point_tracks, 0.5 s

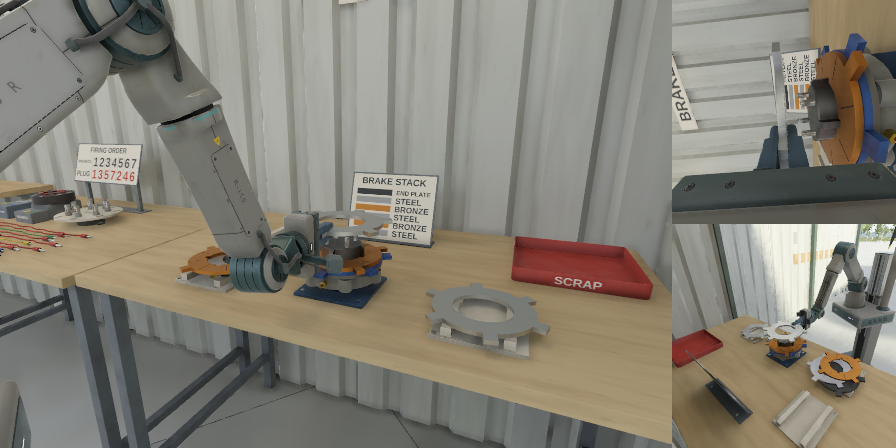R -19 13 771, 42 -24 87, 1 96 26, 8. Base. Camera 370, -2 -96 -27
0: (294.4, 247.3, 0.666)
1: (325.3, 222.7, 0.767)
2: (325.5, 236.1, 0.775)
base: (0.000, 0.000, 0.000)

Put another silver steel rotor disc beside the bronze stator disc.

0: (273.5, 249.3, 0.668)
1: (293.0, 223.4, 0.778)
2: (293.6, 233.0, 0.784)
